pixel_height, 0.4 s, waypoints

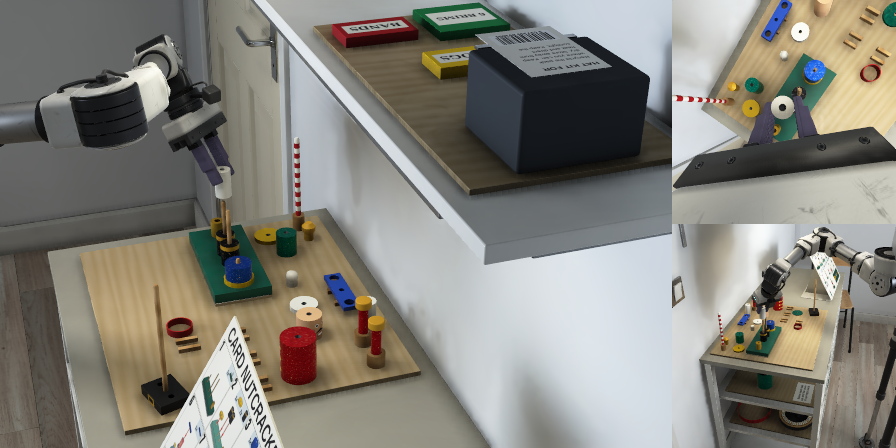R -204 854 1747, 45 86 -23, -46 0 -89, 27. Base. Camera 1044, 0 48 88, 100 1 0

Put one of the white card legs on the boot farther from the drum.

R220178179501500500497 B500500500
